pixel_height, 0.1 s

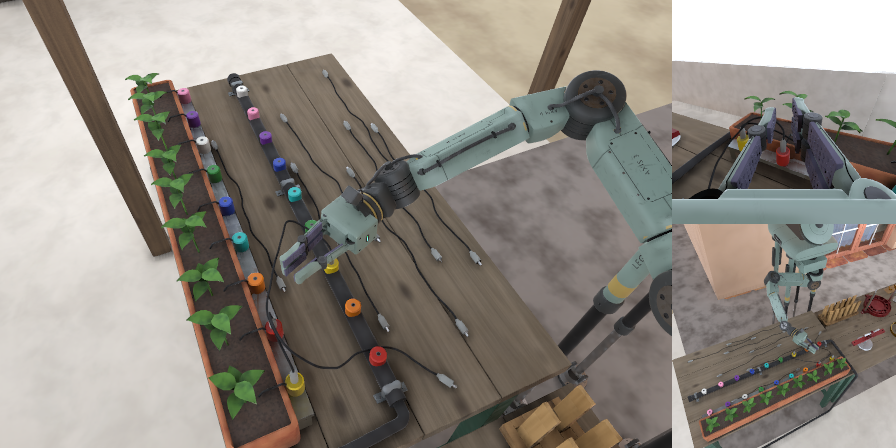R -61 643 432, -70 4 -71, -71 -2 70, 20. Base. Camera 841, 0 78 63, 100 0 0

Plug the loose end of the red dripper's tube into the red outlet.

R300263199500500500500 B500500500
